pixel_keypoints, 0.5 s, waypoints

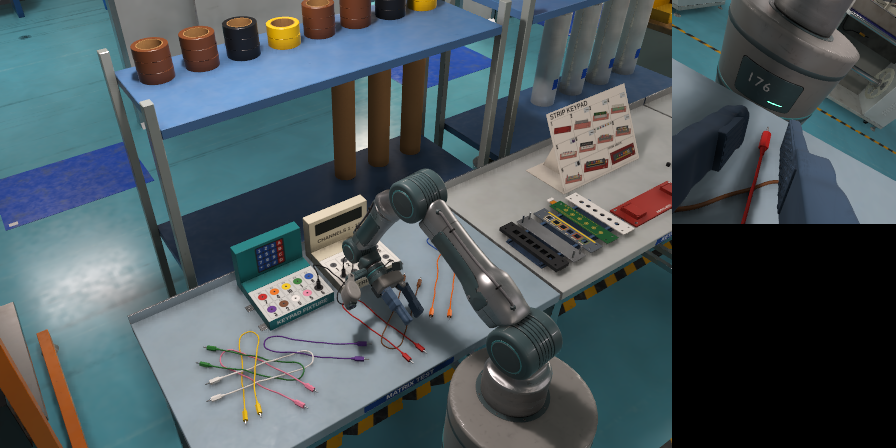R 199 261 1681, 54 77 -34, -76 27 -59, 32. Base. Camera 1347, -3 -78 -63

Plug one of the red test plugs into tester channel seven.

R549607503581652501568663501 B500500500
